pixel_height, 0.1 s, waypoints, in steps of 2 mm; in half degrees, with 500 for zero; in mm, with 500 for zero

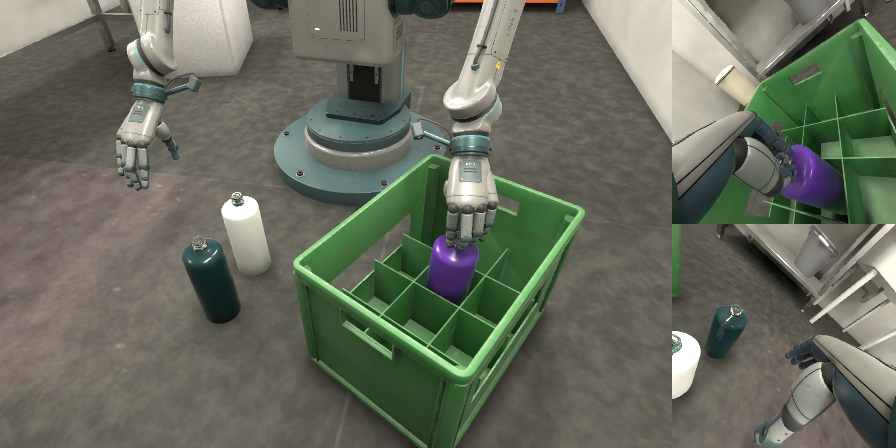R -395 471 740, -1 100 0, -30 0 -95, 93, tips 15 -10 122, 21 103 119, 4 105 123, -13 105 119, -28 101 98. L 172 498 529, -1 99 -10, 15 10 98, 15, tips 15 -34 122, 22 -59 122, 3 -67 123, -12 -58 119, -27 -60 107. Camera 734, -4 66 75, 100 6 0

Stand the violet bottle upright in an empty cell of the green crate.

R158168132500500500500 L452239113499500500486t503476489i498512496m501512496r500500500l500500500
